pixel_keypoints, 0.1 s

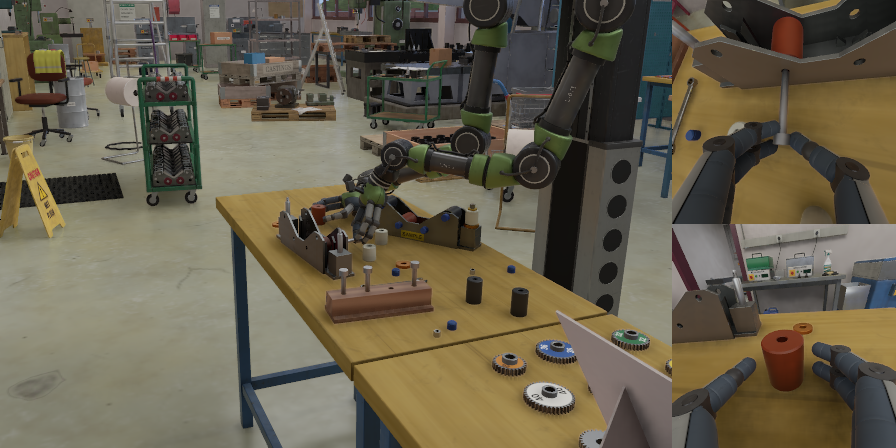R -44 -27 1961, -85 37 -37, -48 -27 84, 61, tips 0 -39 145, 12 38 147, -12 38 147. L 59 34 1719, -31 93 -21, -41 6 91, 9, tips 0 13 145, 12 -13 146, -12 -14 146. Base. Camera 595, 0 -95 -30

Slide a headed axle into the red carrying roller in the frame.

R518463500492491498477480502t500500500i500500500m500500500 L532456497515520495519519499t500488496i500510496m500510496 B500500500
